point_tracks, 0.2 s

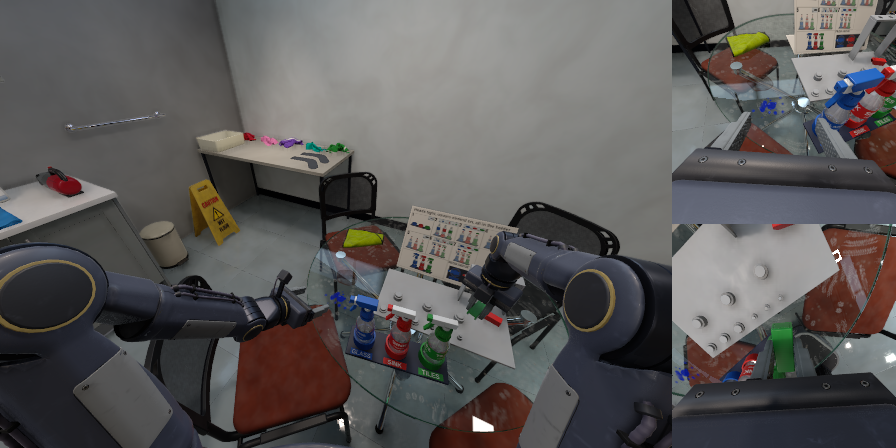R 387 237 615, 0 82 58, 58 47 -66, 23. L -67 219 653, 55 10 83, 75 38 -54, 86. Base. Camera 758, 0 -82 -57
0: (493.7, 279.8, 0.546)
1: (468.1, 303.6, 0.629)
2: (483.8, 314.9, 0.601)
10: (281.0, 307.0, 0.553)
11: (325.0, 308.9, 0.624)
12: (299.8, 288.5, 0.681)
base: (0.000, 0.000, 0.000)

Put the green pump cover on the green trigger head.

0: (486.0, 276.8, 0.522)
1: (465.5, 304.3, 0.599)
2: (470.4, 310.9, 0.583)
